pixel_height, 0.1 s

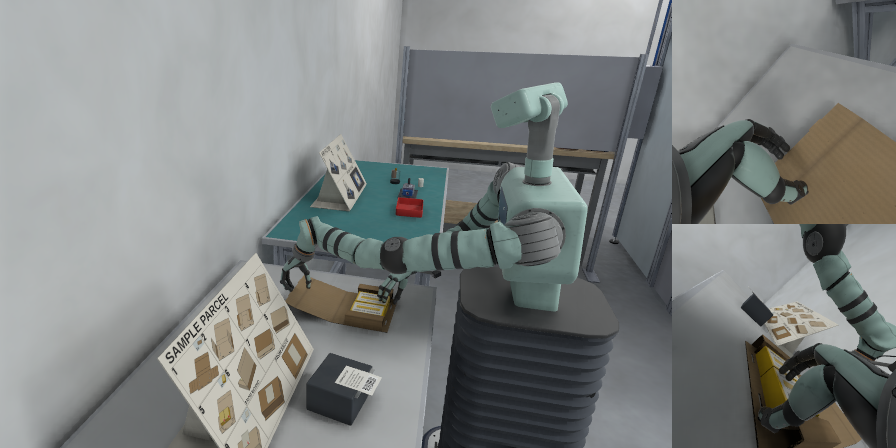R 178 759 1237, -34 88 -33, -63 -48 -61, 49, tips 13 9 104, 18 71 105, 3 71 105. L -94 729 1257, 27 96 -3, 92 -27 -27, 42, tips 13 -12 104, 18 -67 105, 4 -66 105. Base. Camera 787, 1 38 92, 100 -2 0

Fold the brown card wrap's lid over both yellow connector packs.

R388302018499500501517t501484499i500500500m500499500 L297287050501500500494t500499500i500501500m500511497 B500500500
